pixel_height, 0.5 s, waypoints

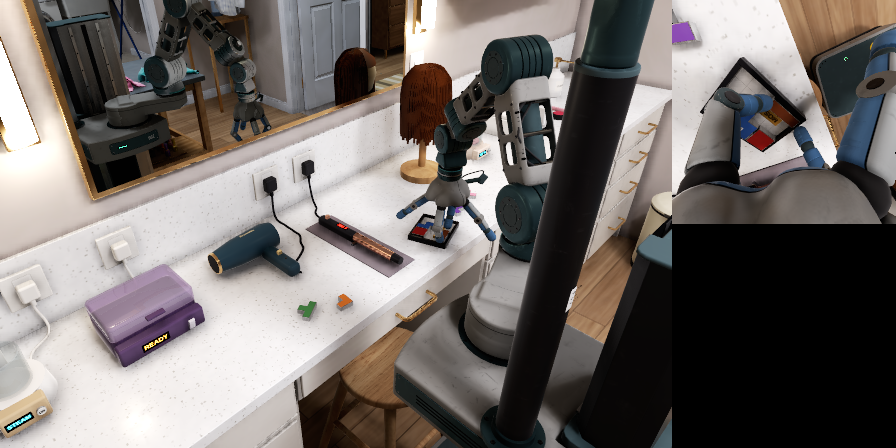R 258 737 1089, 0 100 0, -47 0 -88, 48, tips 0 -33 157, 122 0 140, 0 33 158, -123 0 139. Base. Camera 774, -2 54 84, 100 4 0

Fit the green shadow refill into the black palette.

R444226047500500500494t500506500i501500499m500495500r499500499
